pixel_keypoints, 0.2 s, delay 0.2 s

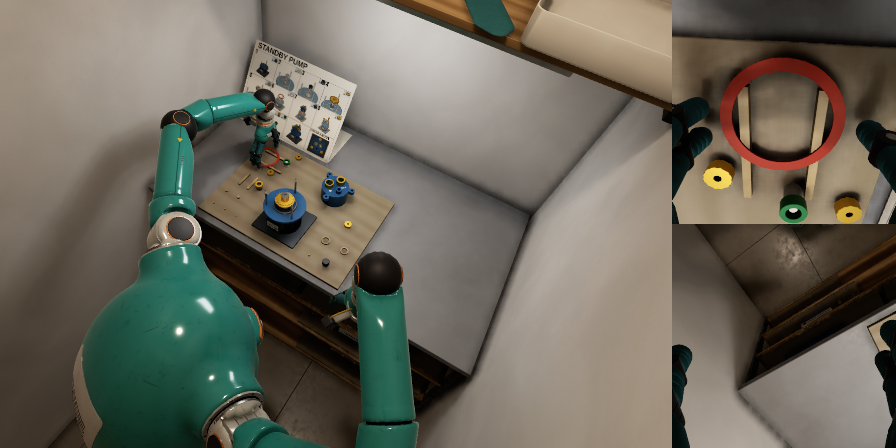R 39 210 822, -11 57 82, -49 -75 45, 126, tips 0 -75 146, 12 74 147, -12 74 147. L -251 -255 1498, -10 57 81, 51 -67 54, 103, tips 0 60 145, 12 -59 147, -12 -60 147. Base. Camera 1145, 11 -57 -82

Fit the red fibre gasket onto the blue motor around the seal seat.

R529620500 L429361508441382509419414506t500501501i500499500m500500500 B500500500
